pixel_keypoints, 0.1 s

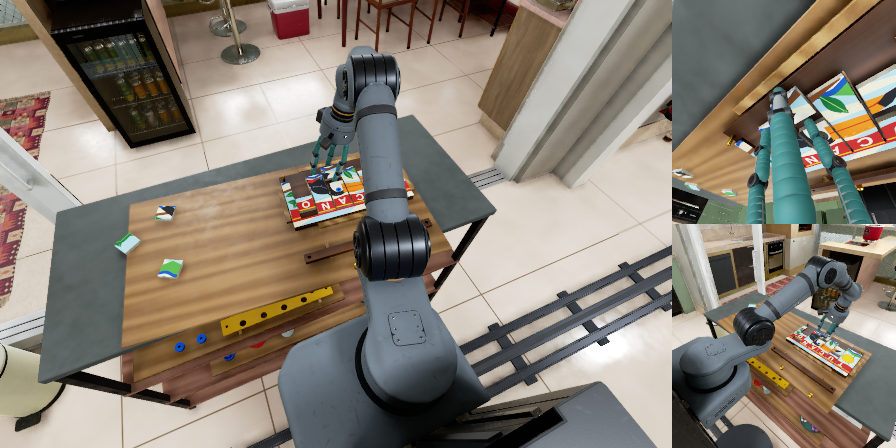R -33 -169 990, -24 61 75, 92 -11 39, 66. Base. Camera 767, 0 -57 -82

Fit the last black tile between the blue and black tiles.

R498372501475420499503418502
